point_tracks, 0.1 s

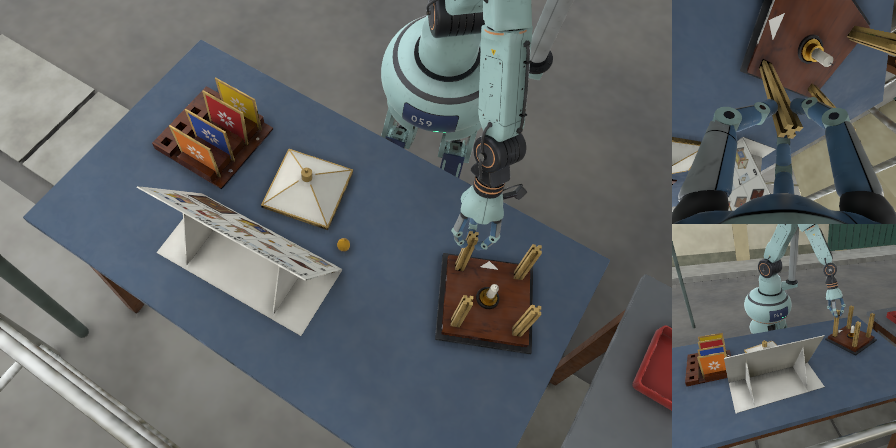R 297 34 1354, -5 70 71, -15 70 -70, 18, tips 0 -17 147, 15 8 148, -15 8 148. Base. Camera 1404, 0 -45 -89
0: (483.1, 198.7, 1.269)
1: (470.7, 232.4, 1.367)
2: (470.9, 245.0, 1.341)
3: (0.000, -0.017, 0.147)
4: (0.015, 0.008, 0.148)
5: (-0.015, 0.008, 0.148)
base: (0.000, 0.000, 0.000)

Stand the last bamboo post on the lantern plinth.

0: (482.6, 199.8, 1.273)
1: (470.3, 235.7, 1.367)
2: (470.4, 243.5, 1.350)
3: (0.000, -0.012, 0.145)
4: (-0.002, 0.004, 0.140)
5: (0.002, 0.003, 0.140)
